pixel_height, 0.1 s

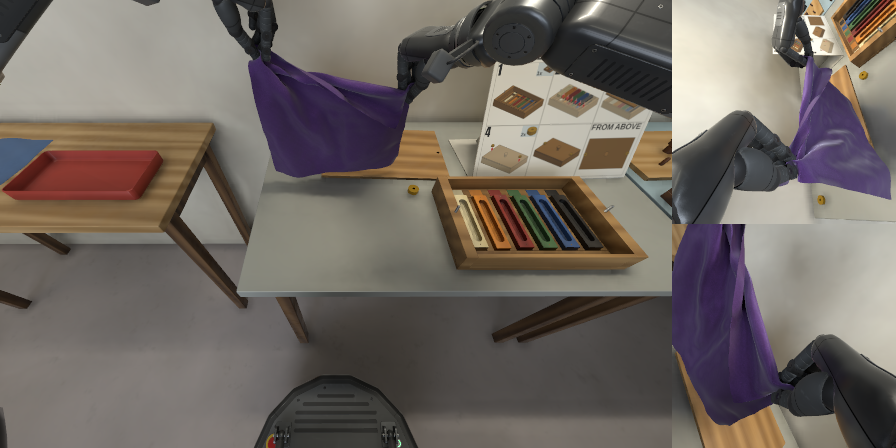R 133 226 478, 0 92 38, -57 -31 76, 0, tips 14 38 126, 22 49 125, 4 47 126, -13 47 122, -28 49 109. L -126 157 477, 1 91 41, -94 15 -31, 0, tips 15 -39 126, 21 -53 126, 4 -49 127, -13 -47 122, -27 -49 110. Base. Head 0 43. Camera 468, 0 80 60, 100 0 0

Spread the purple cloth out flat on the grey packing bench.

R405092242500500500500t501517494i499492497m500497498r500501500l500500500 L259049311500500500500t501483494i499509497m500505497r500500500l500500500 B500500500 E499500
